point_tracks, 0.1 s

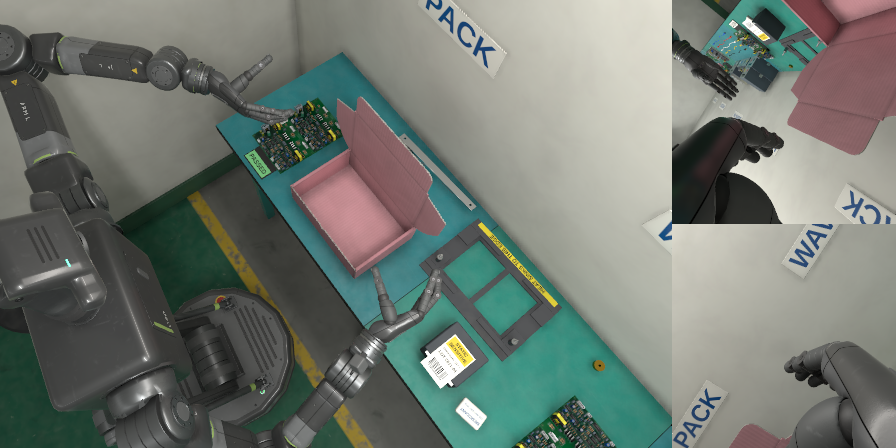R 137 98 902, 5 -98 21, 100 4 -6, 96, tips 15 -12 123, 21 106 124, 4 106 125, -13 107 122, -28 104 102. L -124 -291 971, 93 -36 7, -35 -92 -17, 96, tips 15 12 123, 21 -106 124, 4 -106 125, -13 -107 122, -28 -104 102. Base. Camera 1244, 1 -35 -94
0: (403.2, 335.5, 0.877)
1: (374.8, 271.6, 0.905)
2: (434.0, 274.2, 0.898)
3: (0.015, -0.012, 0.123)
4: (0.021, 0.106, 0.124)
5: (0.004, 0.106, 0.125)
6: (-0.013, 0.107, 0.122)
7: (-0.028, 0.104, 0.102)
10: (222.9, 105.3, 0.962)
11: (266.2, 59.0, 0.961)
12: (286.4, 112.2, 0.980)
13: (0.015, 0.012, 0.123)
14: (0.021, -0.106, 0.124)
15: (0.004, -0.106, 0.125)
16: (-0.013, -0.107, 0.122)
17: (-0.028, -0.104, 0.102)
base: (0.000, 0.000, 0.000)

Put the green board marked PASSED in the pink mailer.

0: (403.1, 335.5, 0.877)
1: (374.8, 271.6, 0.905)
2: (434.0, 274.2, 0.899)
10: (228.2, 88.0, 0.953)
11: (261.1, 40.8, 0.988)
12: (291.0, 76.1, 0.954)
